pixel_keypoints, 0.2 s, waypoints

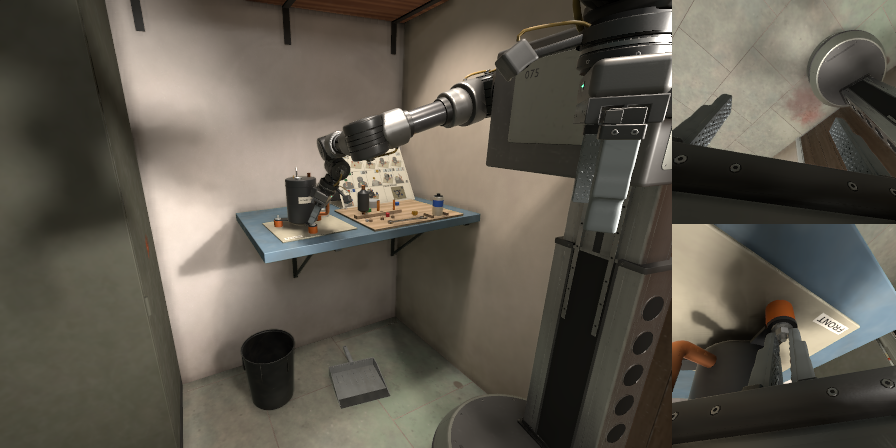R -84 -16 1123, -42 84 35, -21 28 -94, 13. L 250 -21 305, 2 96 29, 53 -26 81, 110. Base. Camera 356, -3 -96 -28

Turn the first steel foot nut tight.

R487449486477491494474493506 L782265499 B500500500
